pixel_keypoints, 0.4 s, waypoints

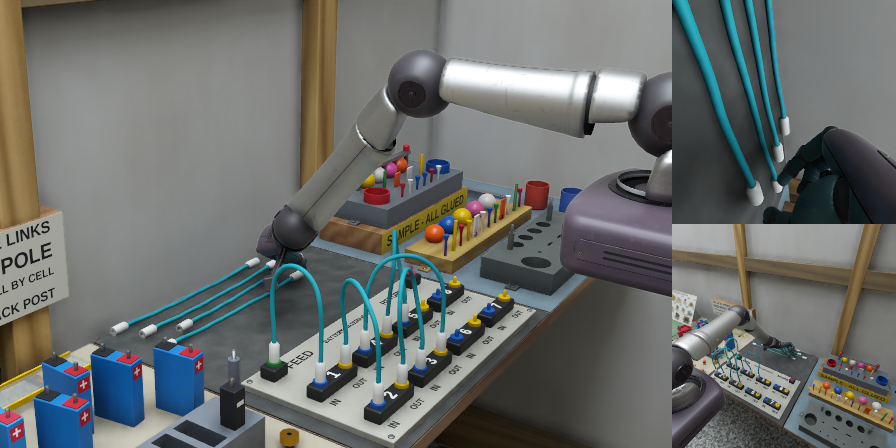R -83 75 1736, 41 39 82, -83 -21 51, 12, tips 15 27 125, 15 66 126, 6 43 74, -10 40 66, -21 39 60. Base. Camera 714, 3 -94 -35

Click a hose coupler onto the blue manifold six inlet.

R427538508464576506449568508t500500500i500500500m500500500r500500500l500500500 B500500500
